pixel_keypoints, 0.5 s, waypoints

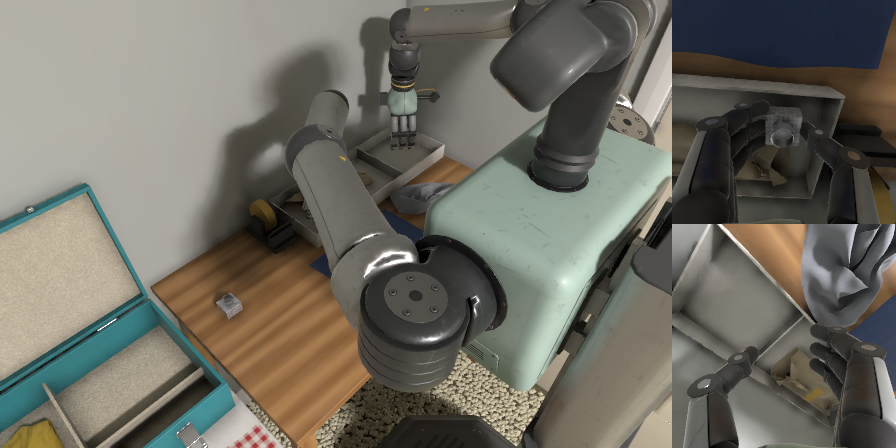R 172 -240 1325, 3 73 69, 7 68 -73, 59, tips 0 -39 145, 23 38 146, 0 38 146, -23 38 146. L -34 -30 1236, 3 73 68, -70 50 -51, 35, tips 0 26 144, 23 -25 146, 0 -27 146, -23 -27 146. Base. Camera 886, -3 -72 -69

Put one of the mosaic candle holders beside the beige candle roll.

R564308500559357498564379502t500500500i500500500m500500500r500500500 L484435512480496514491484508t500488497i500504499m500508498r500507498 B500500500
